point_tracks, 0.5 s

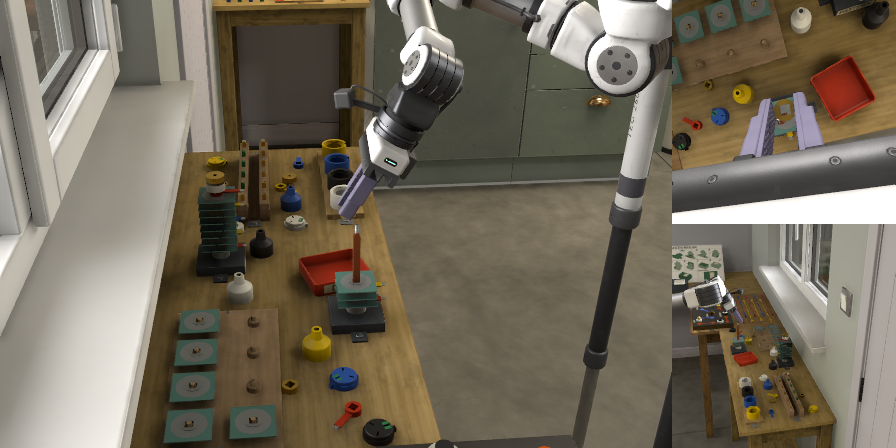R 18 -27 1194, -50 77 41, -3 -48 88, 20. Base. Camera 737, 0 -88 -48
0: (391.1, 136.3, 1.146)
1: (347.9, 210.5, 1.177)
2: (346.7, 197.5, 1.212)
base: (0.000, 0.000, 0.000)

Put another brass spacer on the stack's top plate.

0: (400.6, 138.6, 1.137)
1: (357.2, 212.4, 1.170)
2: (355.3, 202.4, 1.197)
